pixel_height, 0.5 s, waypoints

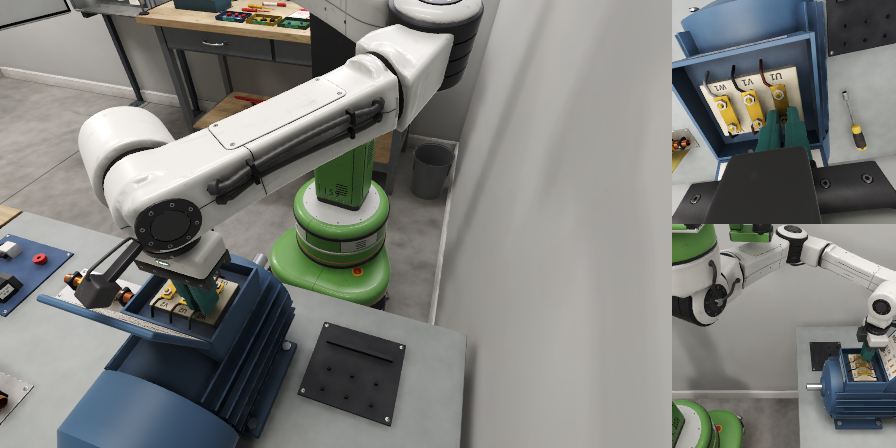R -177 405 257, 0 100 0, 95 0 -32, 9. Base. Camera 664, 0 71 70, 100 0 0

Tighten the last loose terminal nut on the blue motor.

R202297259500483500515 B500500500
